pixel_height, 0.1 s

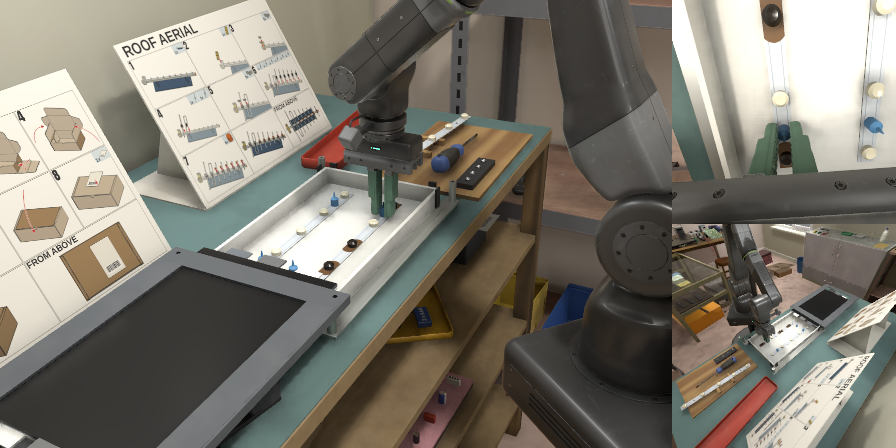R 53 523 1043, -1 100 0, -87 0 50, 12. Base. Camera 549, -2 47 88, 100 4 0

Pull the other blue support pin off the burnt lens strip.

R382207024500500500515 B500500500
